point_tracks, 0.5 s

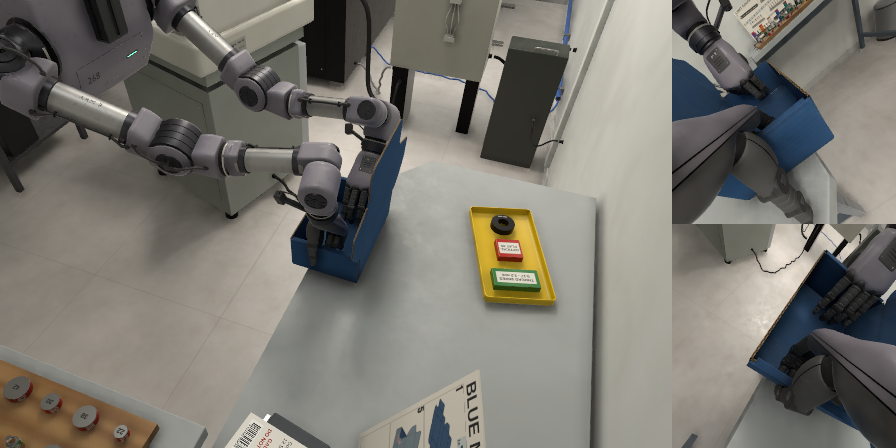R -47 77 1129, -20 92 35, 35 -27 90, 11, tips 15 40 122, 22 65 123, 5 65 122, -12 44 56, -28 40 51. L 52 -52 1291, -1 73 68, 40 -62 67, 96, tips 15 12 123, 26 -106 124, 5 -107 125, -16 -106 122, -40 -102 103. Base. Camera 1695, 1 -70 -71
0: (324.2, 207.6, 1.087)
1: (311.1, 260.4, 1.115)
2: (316.5, 255.8, 1.143)
3: (0.015, 0.040, 0.122)
4: (0.022, 0.065, 0.123)
5: (0.005, 0.065, 0.122)
6: (-0.012, 0.044, 0.056)
7: (-0.028, 0.040, 0.051)
10: (357.6, 163.8, 1.209)
11: (364.1, 188.9, 1.330)
12: (346.8, 216.5, 1.252)
13: (0.015, 0.012, 0.123)
14: (0.026, -0.106, 0.124)
15: (0.005, -0.107, 0.125)
16: (-0.016, -0.106, 0.122)
17: (-0.040, -0.102, 0.103)
base: (0.000, 0.000, 0.000)

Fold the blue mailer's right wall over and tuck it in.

0: (317.3, 211.5, 1.060)
1: (310.5, 259.4, 1.120)
2: (314.7, 254.1, 1.136)
3: (0.018, 0.062, 0.112)
4: (0.023, 0.063, 0.123)
5: (0.005, 0.064, 0.122)
7: (-0.027, 0.040, 0.051)
10: (354.0, 170.3, 1.218)
11: (360.6, 191.8, 1.341)
12: (343.3, 221.2, 1.268)
14: (0.026, -0.105, 0.125)
15: (0.005, -0.102, 0.128)
